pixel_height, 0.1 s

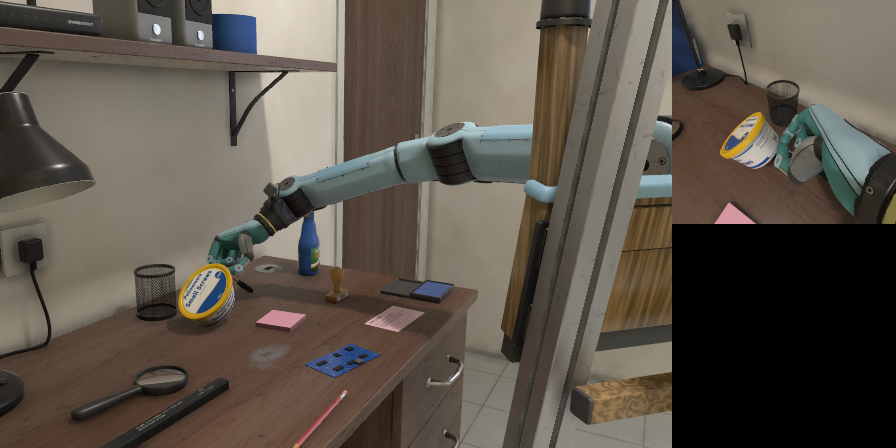R -231 372 1184, -14 80 -58, -98 -4 18, 0, tips 19 39 107, 19 51 108, 7 45 63, -10 43 56, -22 42 51. Camera 450, 0 21 98, 100 -1 0

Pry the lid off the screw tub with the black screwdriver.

R226275076t502515491i503485489m500500500r500499501l500500500
